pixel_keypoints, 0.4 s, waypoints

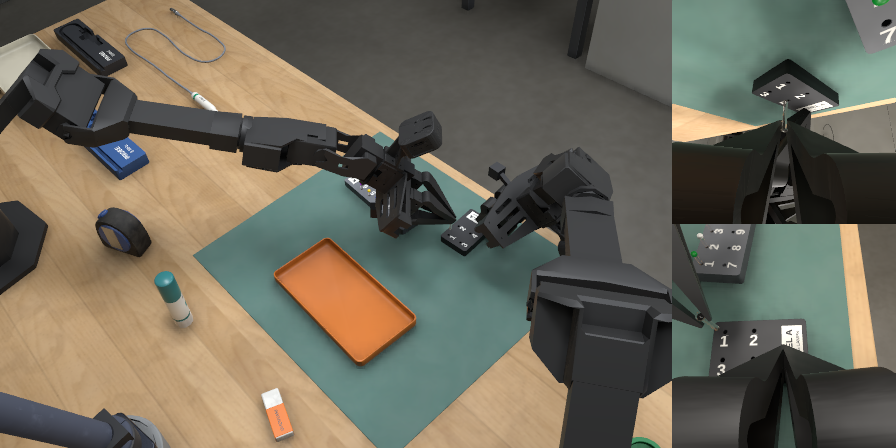R 209 -4 923, -34 26 90, 70 -57 43, 0. L 155 -12 896, 83 42 36, 9 -74 67, 4. Camera 726, -10 -66 -74

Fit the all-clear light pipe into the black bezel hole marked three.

R697456500 L552429488623479486623494490
